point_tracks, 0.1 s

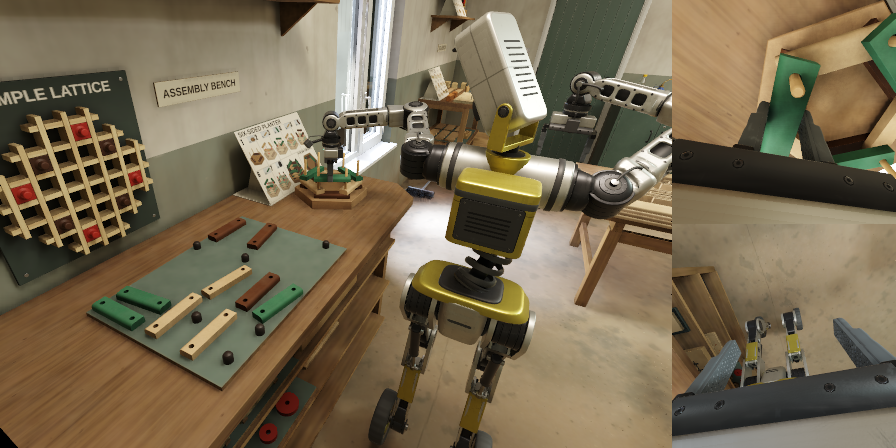R 701 -218 1117, -3 87 49, 89 25 -39, 110. L -23 -179 1355, -3 87 49, -4 -49 87, 35. Base. Camera 632, 3 -87 -49
0: (573.3, 114.0, 1.058)
1: (536.4, 149.5, 1.142)
2: (583.5, 157.0, 1.092)
10: (329.7, 144.7, 1.296)
11: (328.8, 172.9, 1.379)
12: (329.2, 178.4, 1.331)
base: (0.000, 0.000, 0.000)

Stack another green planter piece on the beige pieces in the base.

0: (573.3, 114.1, 1.058)
1: (536.4, 149.6, 1.143)
2: (583.4, 157.1, 1.092)
10: (329.6, 151.1, 1.308)
11: (328.7, 179.2, 1.387)
12: (329.0, 183.9, 1.347)
